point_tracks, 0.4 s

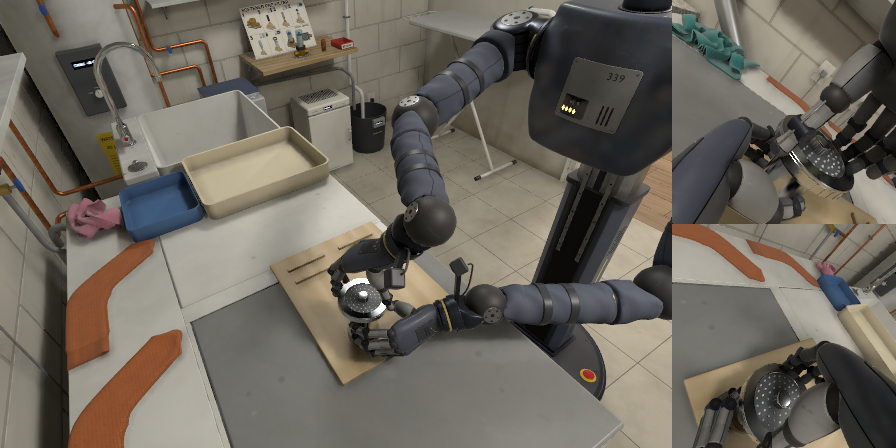R 48 133 708, 7 77 63, -90 -22 37, 88, tips 13 -6 125, 20 97 126, 4 97 125, -12 92 121, -27 93 108. L 55 178 744, -78 -7 62, 54 -57 62, 46, tips 15 -16 124, 21 -77 125, 4 -78 126, -13 -77 122, -27 -72 109. Base. Camera 684, -8 -77 -64
0: (359.0, 247.8, 0.632)
1: (389.7, 304.5, 0.688)
2: (334.5, 287.5, 0.728)
3: (0.013, -0.006, 0.125)
4: (0.020, 0.097, 0.126)
5: (0.004, 0.097, 0.125)
6: (-0.012, 0.092, 0.121)
7: (-0.027, 0.093, 0.108)
10: (421.0, 331.0, 0.670)
11: (371.9, 303.5, 0.765)
12: (354.7, 328.4, 0.724)
13: (0.015, -0.016, 0.124)
14: (0.021, -0.077, 0.125)
15: (0.004, -0.078, 0.126)
16: (-0.013, -0.077, 0.122)
17: (-0.027, -0.072, 0.109)
base: (0.000, 0.000, 0.000)

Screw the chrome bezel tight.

0: (358.4, 247.9, 0.631)
1: (392.5, 301.5, 0.692)
2: (330.5, 290.4, 0.723)
3: (0.014, -0.012, 0.123)
4: (0.020, 0.103, 0.125)
5: (0.004, 0.104, 0.125)
6: (-0.012, 0.099, 0.121)
7: (-0.028, 0.098, 0.105)
10: (420.8, 330.5, 0.671)
11: (369.9, 305.8, 0.761)
12: (356.5, 325.0, 0.730)
13: (0.016, -0.052, 0.113)
14: (0.021, -0.054, 0.120)
15: (0.004, -0.064, 0.122)
16: (-0.012, -0.072, 0.121)
17: (-0.027, -0.071, 0.109)
